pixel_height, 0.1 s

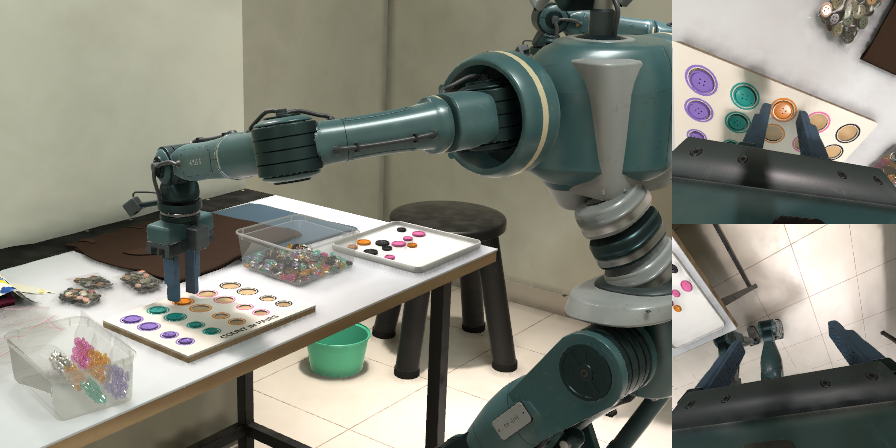R 419 381 1998, 0 100 0, 78 0 62, 110. L -242 570 1527, 0 100 1, 53 -1 85, 35. Base. Camera 602, 0 29 96, 100 -1 0

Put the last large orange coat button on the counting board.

R541122221 L195277054500497500500 B500500500
